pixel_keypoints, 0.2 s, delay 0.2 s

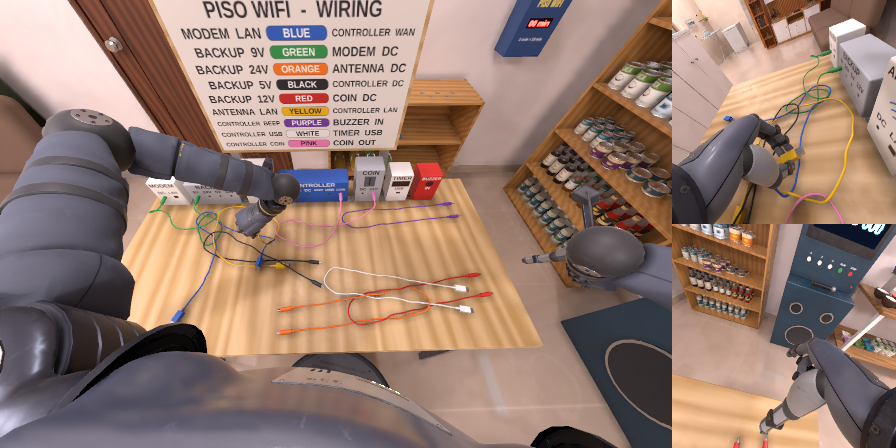R 500 89 508, 4 27 96, 99 10 -8, 72, tips 15 -12 123, 15 106 124, 6 43 74, -10 40 66, -21 39 60. L -245 7 686, -12 37 92, 93 -29 23, 10, tips 15 -34 123, 23 -59 125, 6 -60 125, -10 -43 56, -22 -42 51. Base. Head 13 54. Camera 627, 0 -58 -81

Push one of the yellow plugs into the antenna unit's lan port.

R779547500698554499737561500t500500500i500500500m500500500r500500500l500500500 L406470516423494512417494521t503477491i498513495m499511495r500501500l500500500 B500500500
